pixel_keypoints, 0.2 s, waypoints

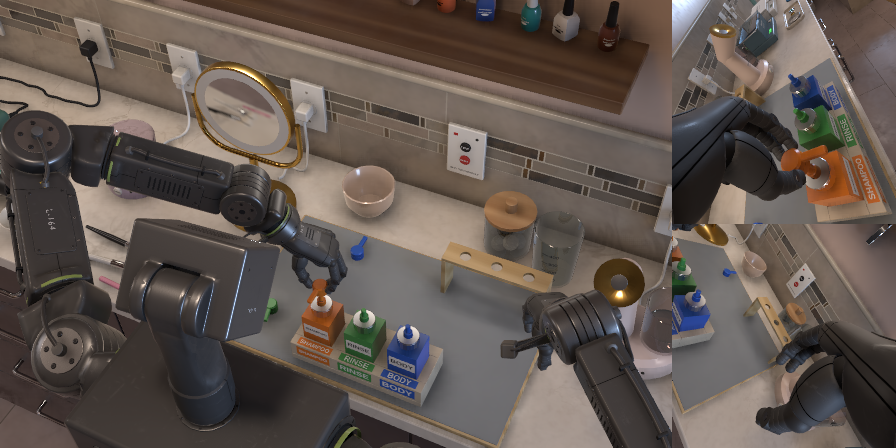R 268 159 1251, 6 66 75, -5 -75 66, 46, tips 12 10 104, 20 68 105, 5 69 106, -8 34 55, -18 33 50. L -24 92 1462, 6 67 74, -99 -7 15, 17, tips 13 -23 104, 20 -53 105, 5 -52 106, -8 -36 47, -18 -35 42. Base. Camera 2192, -6 -66 -75

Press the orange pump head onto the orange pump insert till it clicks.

R709595500704707501695648499t500500500i501500500m500500500r500500500l500500500 L477515503477590502490591504t501487496i499507498m500506498r500500500l500500500 B500500500
